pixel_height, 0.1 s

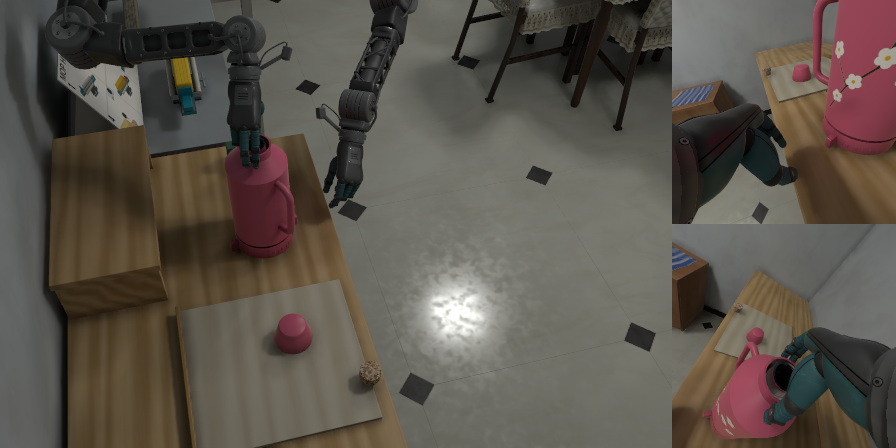R -166 977 1061, 0 100 0, -4 0 -100, 82, tips 15 -2 124, 24 95 125, 6 95 125, -10 41 66. L -12 1211 1143, -40 91 -11, -26 0 96, 22, tips 15 -21 125, 15 -72 125, 6 -43 74, -10 -40 66. Base. Camera 1263, 0 75 66, 100 0 0

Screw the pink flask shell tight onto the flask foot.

R253146287500469500499t500500500i500500500m500501500r500500500 L329195052500500500499t500500500i499500500m500500500r500500500 B500500500
